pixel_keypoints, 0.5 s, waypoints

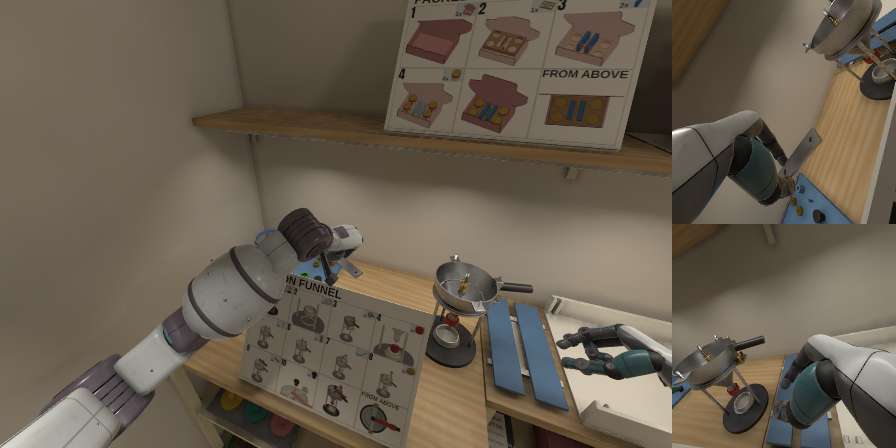R 492 271 554, -68 37 63, 46 -46 76, 10, tips 21 37 153, 23 80 154, 8 54 93. L 10 94 755, -14 50 85, -79 47 -40, 10, tips 22 -36 154, 24 -78 155, 9 -55 81. Base. Camera 696, 0 -85 -52

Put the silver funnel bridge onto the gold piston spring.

R813685500734702496730681504t500500500i500500500m500500500 L582539331567561375575556362t501494499i501506499m500500500 B500500500
